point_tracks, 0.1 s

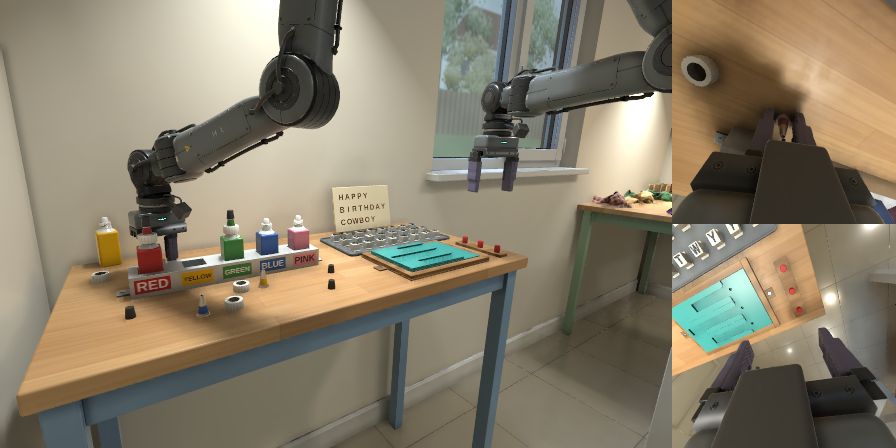R 386 -93 840, -2 97 22, 95 -5 31, 94. L -368 91 714, -2 97 22, 69 -15 71, 29. Base. Camera 269, 2 -97 -22
0: (495.5, 136.0, 0.813)
1: (470.7, 186.1, 0.822)
2: (507.7, 185.3, 0.857)
10: (156.1, 210.2, 0.688)
11: (173.4, 263.1, 0.732)
12: (149.3, 268.6, 0.697)
base: (0.000, 0.000, 0.000)

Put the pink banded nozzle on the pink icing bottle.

10: (156.2, 210.1, 0.688)
11: (169.8, 263.8, 0.726)
12: (153.4, 267.6, 0.703)
